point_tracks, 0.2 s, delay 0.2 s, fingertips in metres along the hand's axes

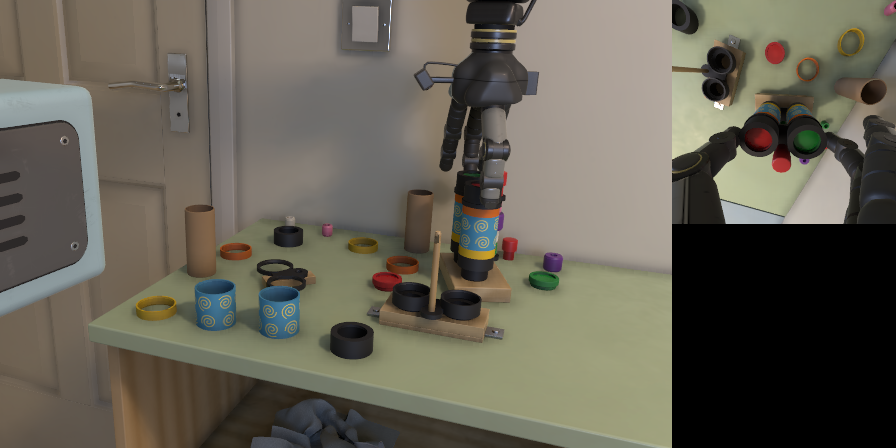R 204 -64 907, -3 96 29, 1 -29 96, 106, tips 0 -67 176, 30 108 170, 0 62 178, -30 108 170. Camera 1144, 3 -95 -30
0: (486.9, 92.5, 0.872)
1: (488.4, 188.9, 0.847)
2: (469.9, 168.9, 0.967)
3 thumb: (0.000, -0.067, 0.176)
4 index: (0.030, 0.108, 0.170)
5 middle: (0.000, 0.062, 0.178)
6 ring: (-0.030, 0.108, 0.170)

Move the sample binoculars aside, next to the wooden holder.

0: (488.1, 87.2, 0.868)
1: (488.3, 182.6, 0.851)
2: (471.8, 165.2, 0.957)
3 thumb: (0.000, -0.046, 0.176)
4 index: (0.030, 0.099, 0.174)
5 middle: (0.000, 0.028, 0.175)
6 ring: (-0.030, 0.099, 0.174)
